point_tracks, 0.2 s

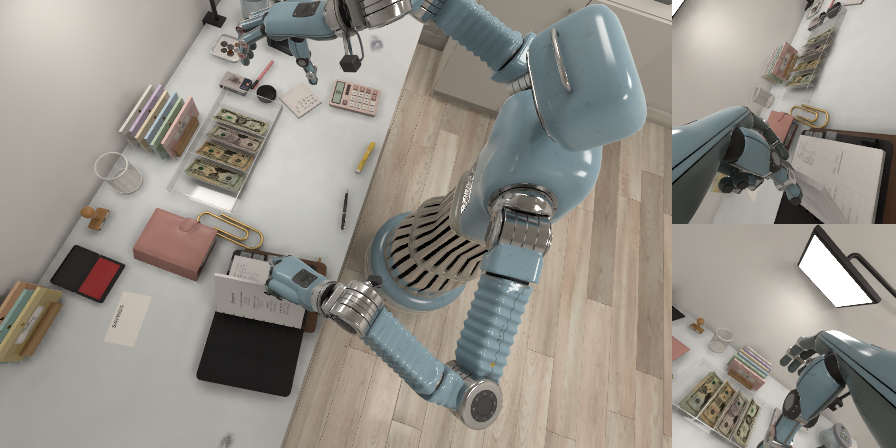R -107 -299 646, -9 32 94, -94 -33 2, 108, tips 16 23 126, 25 155 127, 7 155 127, -11 156 122, -28 156 103. L -108 138 752, -19 59 79, 74 61 -28, 22, tips 17 -57 128, 16 -120 128, 7 -70 81, -9 -63 72, -21 -60 62. Camera 1700, 9 -32 -94
0: (273.7, 7.6, 0.533)
1: (310.5, 76.4, 0.644)
2: (247.1, 54.7, 0.647)
3: (0.016, 0.023, 0.126)
4: (0.025, 0.155, 0.127)
5: (0.007, 0.155, 0.127)
6: (-0.011, 0.156, 0.122)
7: (-0.028, 0.156, 0.103)
10: (290.8, 258.0, 0.658)
11: (292.7, 291.8, 0.746)
12: (279.6, 279.3, 0.758)
13: (0.017, -0.057, 0.128)
14: (0.016, -0.120, 0.128)
15: (0.007, -0.070, 0.081)
16: (-0.009, -0.063, 0.072)
17: (-0.021, -0.060, 0.062)

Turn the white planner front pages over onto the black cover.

0: (273.9, 7.4, 0.532)
1: (310.6, 76.3, 0.644)
2: (247.2, 54.5, 0.647)
10: (290.1, 283.9, 0.633)
11: (289.5, 308.7, 0.731)
12: (276.2, 296.0, 0.737)
13: (0.016, -0.058, 0.128)
14: (0.016, -0.120, 0.127)
15: (0.007, -0.069, 0.081)
17: (-0.020, -0.060, 0.062)
